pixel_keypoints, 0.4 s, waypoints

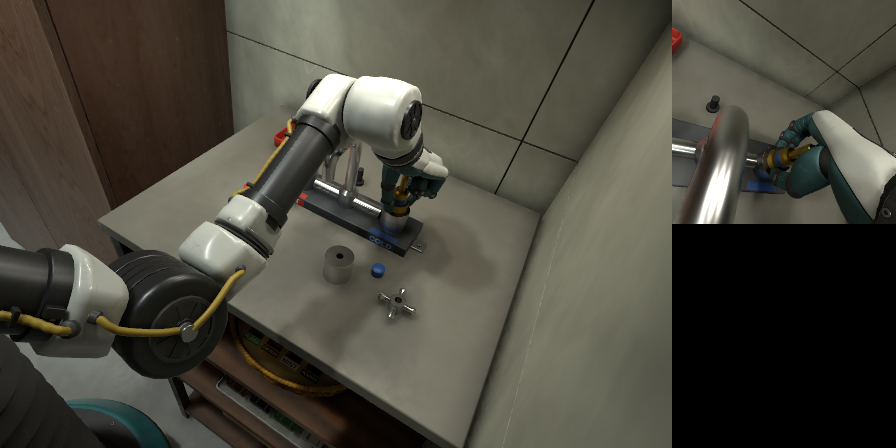R 102 -38 661, -12 71 70, 75 -40 53, 25, tips 15 27 124, 24 67 125, 6 67 125, -10 41 58, -22 41 52. Base. Camera 500, 11 -71 -70

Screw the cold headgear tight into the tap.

R579369501551460520570465484t502523493i498490497m499488495r500501499l500501499 B500500500
